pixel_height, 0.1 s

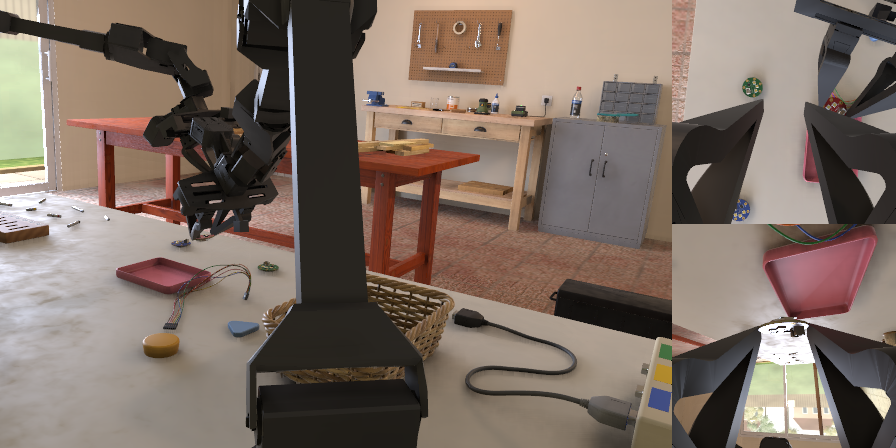R -184 232 874, -49 72 50, -71 1 -71, 34. L -166 163 938, 43 86 -26, -51 0 -86, 30. Camera 317, 1 23 97, 100 -6 0

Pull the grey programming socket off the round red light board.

R178241063492509497490 L221163172501500500499
